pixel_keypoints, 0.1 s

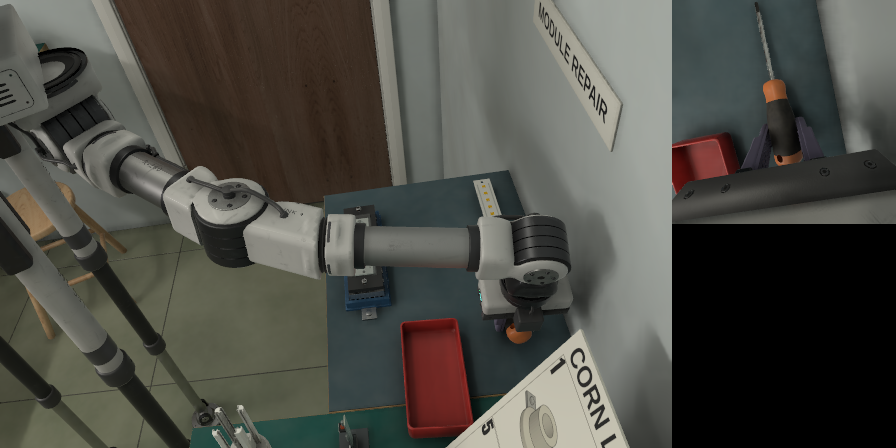R 262 142 853, 14 51 85, 99 -10 -11, 33. Camera 759, -16 -70 -70

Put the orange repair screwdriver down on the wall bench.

R687598503651651504703645501
